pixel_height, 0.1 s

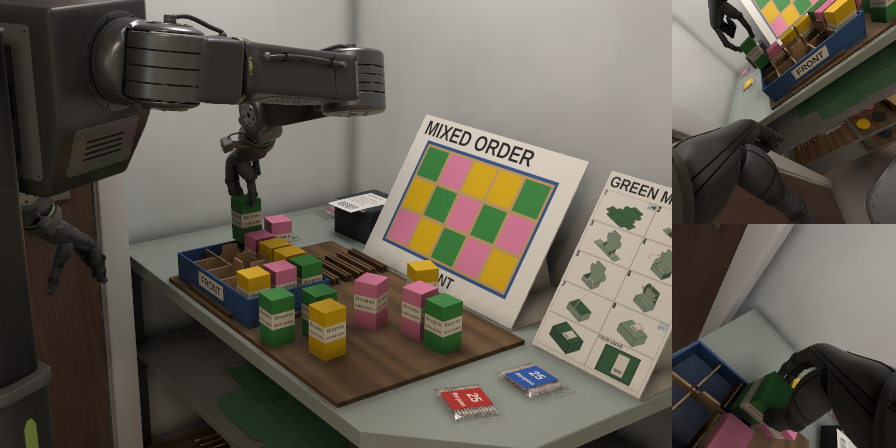R -165 529 1674, 10 99 1, -55 5 83, 37, tips 12 12 105, 20 62 105, 6 62 105, -8 35 49, -18 34 45. L -433 625 1493, -4 100 -7, -68 -8 -73, 81, tips 13 10 103, 18 -89 104, 3 -90 105, -11 -90 102, -24 -88 86. Base. Camera 678, 0 33 94, 100 0 0

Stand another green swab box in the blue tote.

R244199143499500499485t500507499i500496499m500496499r500499501l500500500 B500500500
